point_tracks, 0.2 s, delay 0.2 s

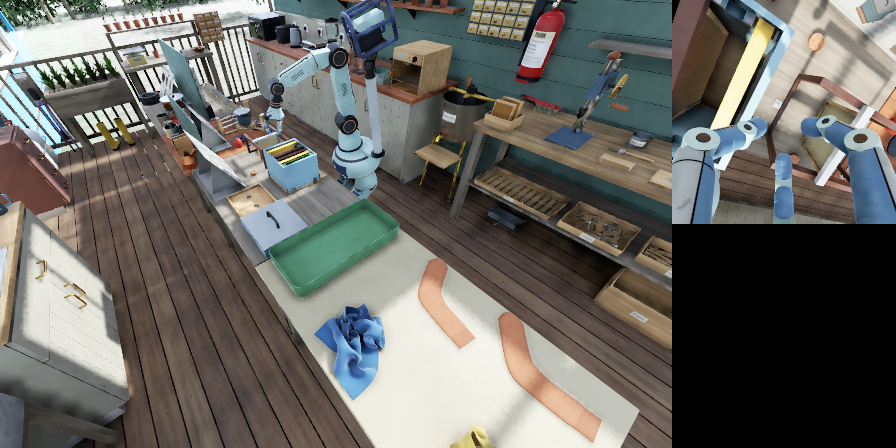R -353 -531 1617, -17 70 69, -58 -64 50, 39, tips 0 -27 147, 24 14 147, -24 13 147. Base. Camera 984, -5 -71 -70
0: (274.4, 110.6, 1.534)
1: (276.3, 133.4, 1.602)
2: (271.5, 128.6, 1.632)
3: (0.000, -0.027, 0.147)
4: (0.024, 0.014, 0.147)
5: (-0.024, 0.013, 0.147)
base: (0.000, 0.000, 0.000)

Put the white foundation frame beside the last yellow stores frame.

0: (270.0, 105.9, 1.601)
1: (269.7, 127.9, 1.665)
2: (265.2, 123.1, 1.693)
4: (0.024, 0.014, 0.146)
